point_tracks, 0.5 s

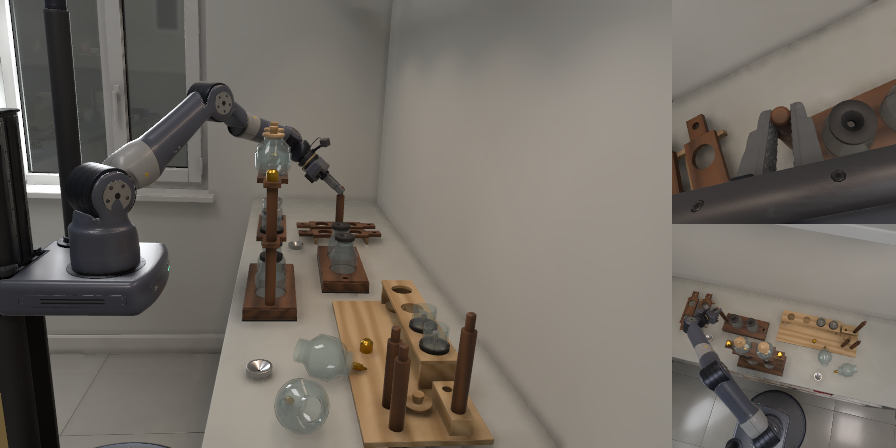R 13 -108 1623, 72 68 12, -10 26 -96, 15. Base. Camera 1399, 5 -96 -28
0: (311.4, 162.4, 1.609)
1: (339.5, 187.7, 1.640)
2: (338.6, 189.9, 1.606)
base: (0.000, 0.000, 0.000)

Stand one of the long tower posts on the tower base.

0: (310.8, 174.0, 1.619)
1: (338.5, 199.3, 1.647)
2: (337.7, 201.3, 1.619)
